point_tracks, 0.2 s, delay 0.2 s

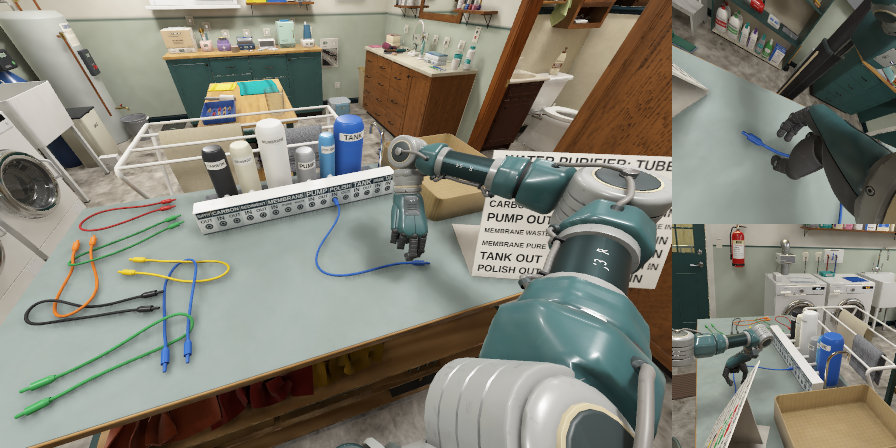R 179 55 606, 3 70 72, 0 72 -70, 30, tips 15 24 124, 24 69 126, 7 70 125, -10 40 66, -22 40 59. Base. Head -36 43. Camera 1379, 0 -73 -68
0: (418.4, 209.4, 0.520)
1: (405.8, 237.7, 0.624)
2: (410.1, 253.7, 0.589)
3: (0.015, 0.024, 0.124)
4: (0.024, 0.069, 0.126)
5: (0.007, 0.070, 0.125)
6: (-0.010, 0.040, 0.066)
7: (-0.022, 0.040, 0.059)
base: (0.000, 0.000, 0.000)
head: (-0.627, 0.749)

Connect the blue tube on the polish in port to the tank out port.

0: (419.7, 210.4, 0.521)
1: (408.9, 240.2, 0.621)
2: (413.2, 255.9, 0.584)
4: (0.024, 0.069, 0.125)
5: (0.007, 0.071, 0.126)
6: (-0.010, 0.040, 0.065)
7: (-0.021, 0.040, 0.059)
head: (-0.626, 0.749)
